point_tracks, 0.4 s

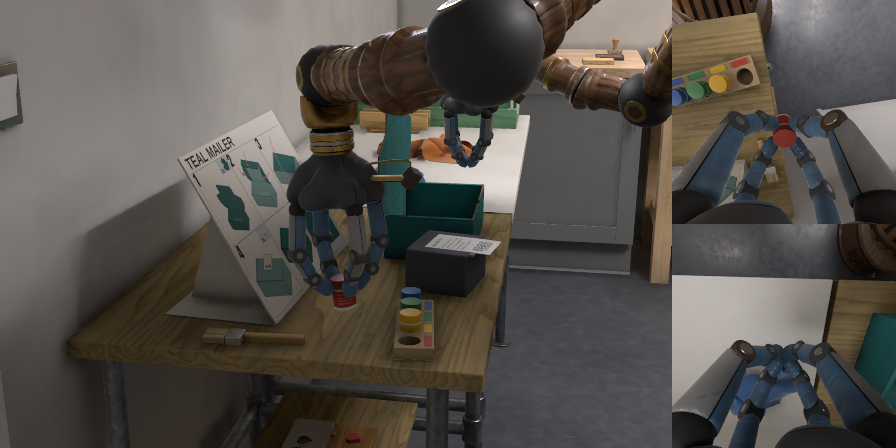R 297 -147 2182, 2 96 29, -83 17 -53, 6, tips 0 -14 178, 12 -1 178, 1 12 178, -11 -2 178. L 8 78 1339, 7 97 22, 41 17 -90, 27, tips 0 24 178, 23 0 178, 0 -23 178, -24 0 178. Base. Camera 600, -2 -96 -29
0: (468.0, 105.3, 2.147)
1: (471.0, 157.3, 2.188)
2: (462.4, 158.8, 2.175)
3: (0.000, -0.014, 0.178)
4: (0.012, -0.001, 0.178)
5: (0.001, 0.012, 0.178)
6: (-0.011, -0.002, 0.178)
10: (334.8, 194.4, 1.313)
11: (348.1, 283.1, 1.318)
12: (334.0, 275.6, 1.360)
13: (0.000, 0.024, 0.178)
14: (0.023, 0.000, 0.178)
15: (0.000, -0.023, 0.178)
16: (-0.024, 0.000, 0.178)
base: (0.000, 0.000, 0.000)

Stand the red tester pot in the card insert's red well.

0: (467.9, 105.7, 2.148)
1: (470.0, 157.8, 2.188)
2: (463.2, 159.0, 2.177)
3: (0.000, -0.012, 0.177)
4: (0.009, -0.001, 0.177)
5: (0.002, 0.009, 0.176)
6: (-0.009, -0.002, 0.177)
10: (391.1, 202.4, 1.357)
11: (407.9, 285.8, 1.369)
12: (392.7, 282.6, 1.395)
13: (0.000, 0.016, 0.174)
14: (0.009, 0.000, 0.171)
15: (0.000, -0.010, 0.171)
16: (-0.009, 0.000, 0.171)
